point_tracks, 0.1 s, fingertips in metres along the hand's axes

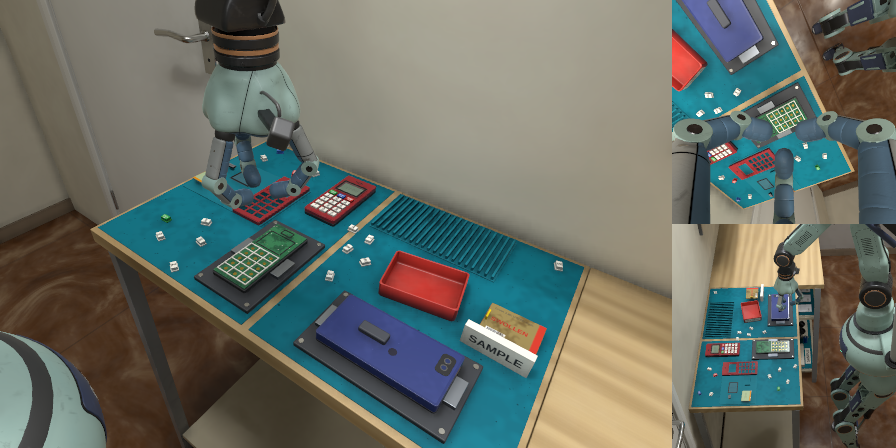R -88 -34 492, -4 79 61, -100 -9 5, 24, tips 0 -20 133, 17 10 132, -17 10 132. Base. Camera 471, 4 -79 -61
0: (249.5, 90.4, 0.419)
1: (277.3, 194.9, 0.490)
2: (239.2, 191.8, 0.493)
3 thumb: (0.000, -0.020, 0.133)
4 index: (0.017, 0.010, 0.132)
5 middle: (-0.017, 0.010, 0.132)
base: (0.000, 0.000, 0.000)

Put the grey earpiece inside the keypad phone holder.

0: (242.8, 88.6, 0.470)
1: (268.4, 182.5, 0.544)
2: (233.2, 180.7, 0.544)
4 index: (0.018, 0.010, 0.133)
5 middle: (-0.018, 0.010, 0.133)
